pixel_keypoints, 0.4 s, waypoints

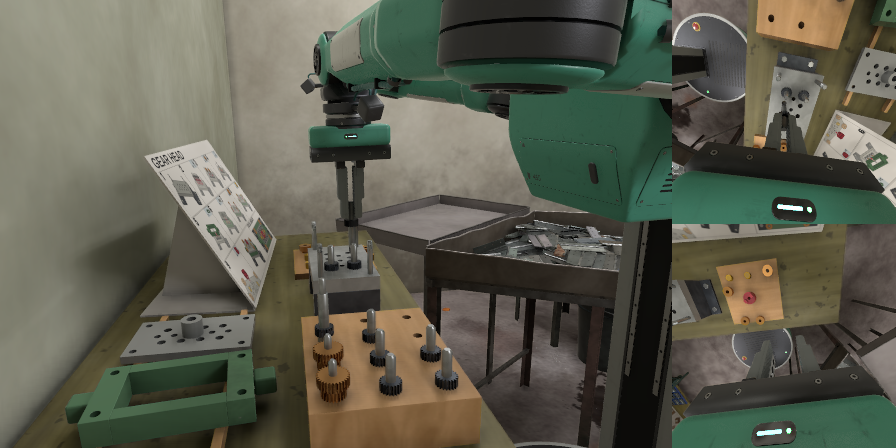R 37 -144 957, 3 97 23, -17 -23 96, 36. L 22 -22 668, 4 97 24, -99 6 -10, 8. Camera 1141, -4 -97 -24

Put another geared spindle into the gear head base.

R516309500519398500514395500 L511361504507486504520484503
